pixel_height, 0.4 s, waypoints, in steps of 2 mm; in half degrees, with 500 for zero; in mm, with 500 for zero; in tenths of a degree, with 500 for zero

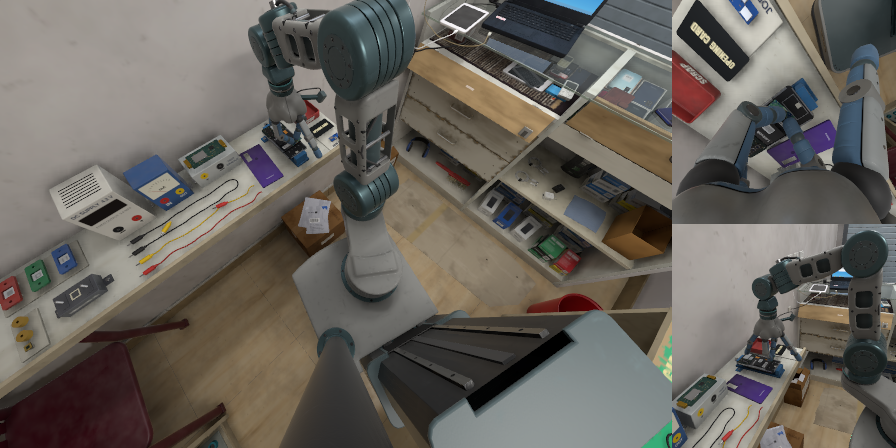R -134 539 532, 0 100 0, -66 0 -75, 3, tips 0 -10 157, 109 0 150, 0 11 158, -99 0 155. Base. Camera 1452, 0 92 40, 100 0 0

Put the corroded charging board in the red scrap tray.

R295124457500467500497t500507496i501500500m500489494r502500501 B501500500
